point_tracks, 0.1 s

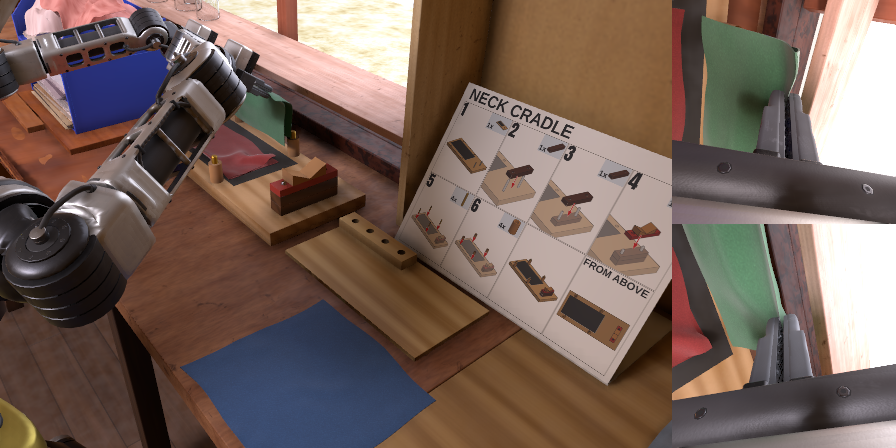R -144 -267 1202, 52 13 84, 46 -88 -15, 2. L -241 -339 1303, 52 12 84, 46 -87 -16, 2. Base. Camera 1517, 1 -83 -56
0: (221.9, 68.7, 1.100)
1: (260.3, 94.4, 1.203)
2: (265.2, 84.2, 1.200)
10: (182.7, 46.0, 1.202)
11: (225.8, 61.7, 1.301)
12: (221.4, 71.1, 1.305)
base: (0.000, 0.000, 0.000)

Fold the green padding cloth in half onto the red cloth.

0: (220.3, 72.8, 1.102)
1: (258.6, 98.3, 1.205)
2: (264.1, 86.9, 1.201)
10: (183.3, 49.4, 1.206)
11: (226.4, 64.3, 1.305)
12: (221.5, 74.6, 1.309)
